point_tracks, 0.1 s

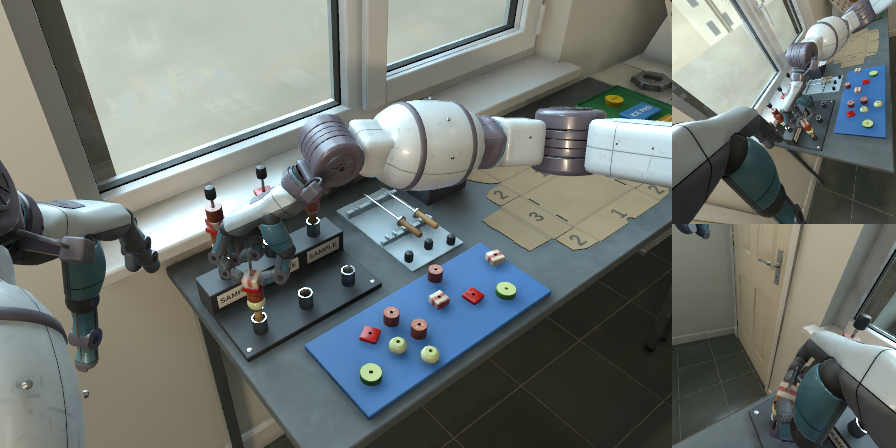R -135 94 930, -4 94 33, -97 -11 19, 13, tips 25 34 133, 26 79 136, 9 55 79. L -242 87 639, 3 78 62, -15 62 -77, 119, tips 22 14 152, 30 -130 154, 6 -130 154. Base. Camera 1576, -3 -78 -62
0: (250.6, 210.6, 0.890)
1: (260.7, 282.8, 0.927)
2: (241.5, 280.1, 0.933)
3: (0.025, 0.034, 0.133)
4: (0.026, 0.079, 0.136)
5: (0.009, 0.055, 0.079)
10: (83.1, 216.3, 0.564)
11: (85.5, 351.6, 0.585)
12: (141.9, 259.9, 0.692)
13: (0.022, 0.014, 0.152)
14: (0.030, -0.130, 0.154)
15: (0.006, -0.130, 0.154)
base: (0.000, 0.000, 0.000)

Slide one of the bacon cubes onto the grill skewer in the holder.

0: (250.4, 207.4, 0.886)
1: (261.3, 280.1, 0.923)
2: (240.5, 277.2, 0.930)
3: (0.025, 0.032, 0.133)
4: (0.026, 0.081, 0.135)
